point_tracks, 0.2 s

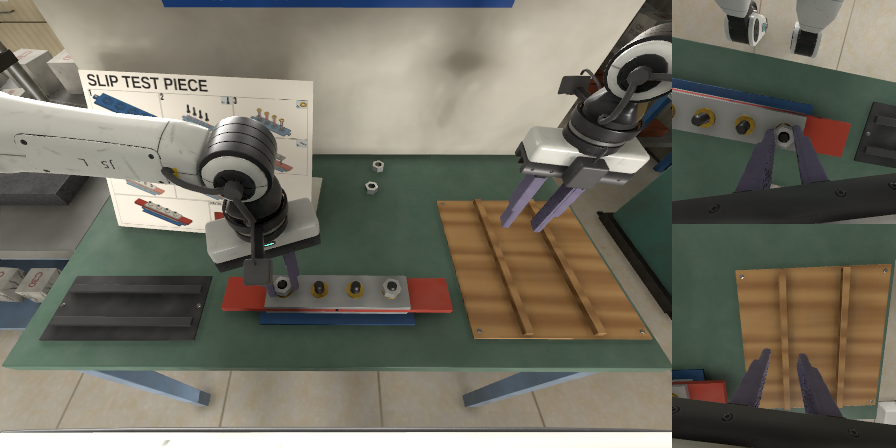R 321 -6 501, 0 61 79, 98 15 -11, 40. L -88 98 476, 0 61 80, -94 26 -20, 26. Base. Head 0 53. Camera 1309, 0 -61 -80
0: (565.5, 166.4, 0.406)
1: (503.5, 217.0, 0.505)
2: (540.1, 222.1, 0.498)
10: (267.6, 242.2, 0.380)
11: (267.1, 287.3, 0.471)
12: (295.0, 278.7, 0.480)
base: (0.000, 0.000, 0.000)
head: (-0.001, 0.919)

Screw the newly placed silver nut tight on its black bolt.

0: (565.6, 166.7, 0.406)
1: (503.6, 217.2, 0.505)
2: (540.1, 222.4, 0.498)
10: (267.5, 242.1, 0.380)
11: (275.1, 281.9, 0.477)
12: (287.1, 284.0, 0.474)
